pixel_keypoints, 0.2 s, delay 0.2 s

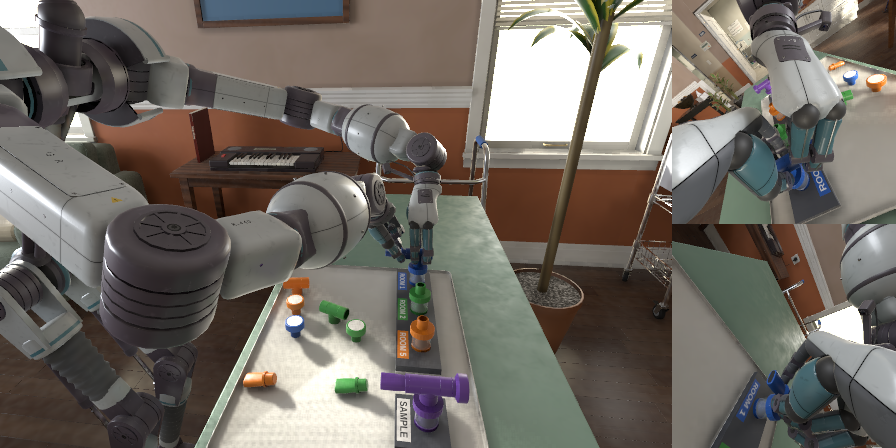R 157 63 967, 53 76 38, 10 -50 86, 9, tips 25 37 153, 25 77 155, 9 56 79. L 200 73 965, 3 92 40, 10 -40 91, 19, tips 20 -37 152, 30 -76 154, 5 -77 154. Base. Camera 592, -3 -90 -43

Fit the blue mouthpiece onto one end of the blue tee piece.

R538482502563541505562534496t500513496i501486495m500499501 L583476501580541494581548508t505474491i500517494m501510496 B500500500
